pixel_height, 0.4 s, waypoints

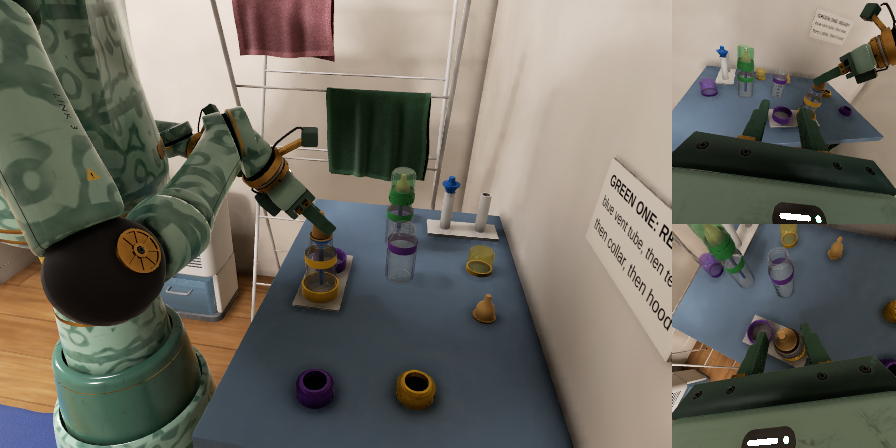R -20 345 639, 59 76 27, 41 0 -91, 46. L -157 330 825, 89 16 -42, -43 0 -90, 40. Base. Camera 502, 1 48 88, 100 -2 0

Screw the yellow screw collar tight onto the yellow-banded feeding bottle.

R331203201493496512500 L256169172500500500500 B500500500
